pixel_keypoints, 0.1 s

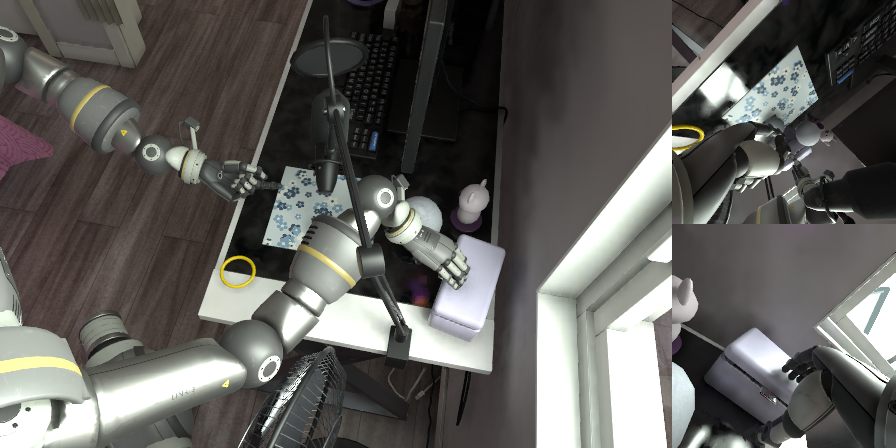R 188 76 968, 21 59 78, 87 26 -42, 68, tips 12 -2 104, 18 80 105, 3 78 105, -10 81 102, -23 82 89. L -133 -93 992, 91 -6 -42, -38 -56 -74, 0, tips 28 -66 79, 24 -92 102, 4 -34 54, -8 -32 49, -19 -31 46. Camera 957, 0 -51 -86

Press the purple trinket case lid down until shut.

R600504498579550499628573498t500500500i500499499m501504501r500500500l500500500 L375432500t500500500i500501501m500500500r500500500l500500500
